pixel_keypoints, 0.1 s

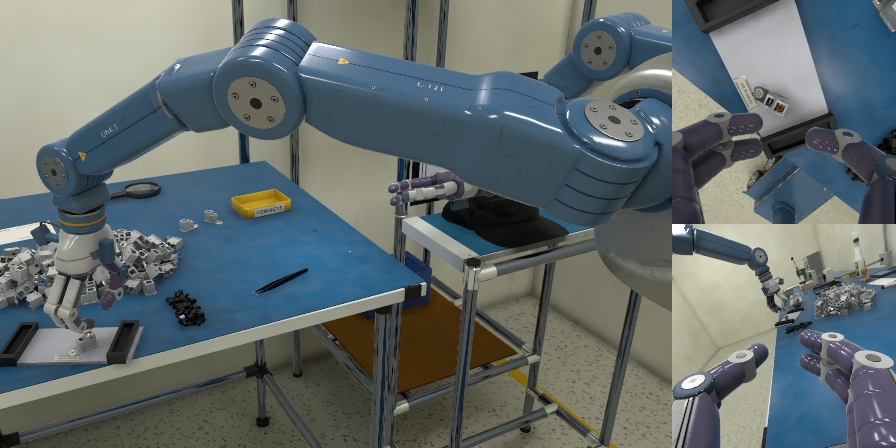R 119 -52 1195, -88 18 -43, -44 -5 89, 27, tips 0 -23 146, 12 21 147, -12 21 146. L -343 132 961, -6 89 45, 37 -40 84, 34, tips 0 26 130, 12 -24 131, -12 -25 131. Camera 564, 1 -92 -40

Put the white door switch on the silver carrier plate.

R620439500572455502560455498t500500500i500500500m500500500 L257502482278602483252631482t500500500i500500500m500500500
